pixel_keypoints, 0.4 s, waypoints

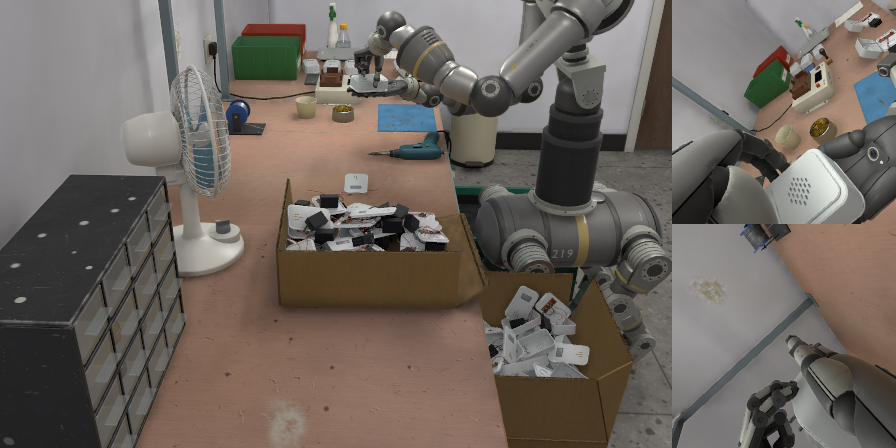R 95 -423 1915, -51 -62 -60, -80 59 7, 23, tips 47 87 62, 22 121 81, 4 124 91, -15 121 83, -33 97 77. L 90 -391 1906, -9 83 55, 42 54 -73, 49, tips 13 -6 104, 20 -68 105, 5 -68 104, -8 -36 47, -19 -35 43. Camera 1533, -1 -88 -48

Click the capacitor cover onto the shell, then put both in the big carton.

R554314500540259501528274501t500501500i500500500m500504495r500500500l501502498 L537215498537286501527275496t503457488i498520496m499519494r500501501l500500500
